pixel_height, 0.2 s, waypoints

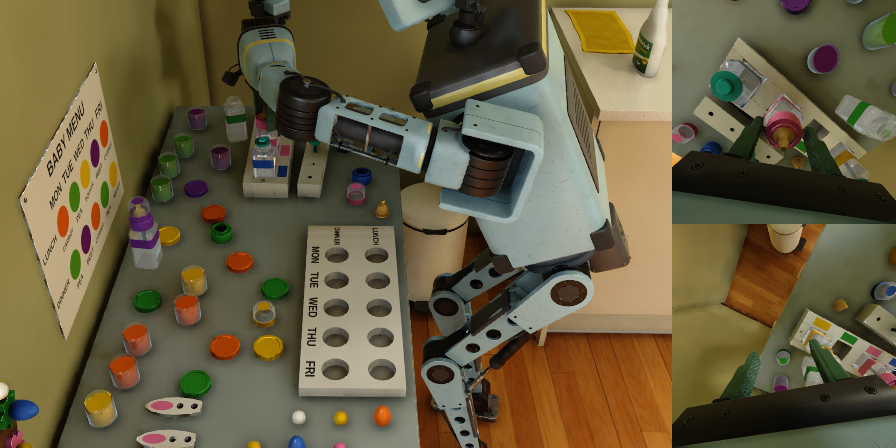R -161 857 1776, 1 100 1, 63 0 -78, 68. L -162 924 1521, 0 100 1, -45 0 89, 57. Base. Camera 1050, 0 63 78, 100 0 0

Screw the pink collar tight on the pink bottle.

R270041193 L265118126499448500500 B500500500
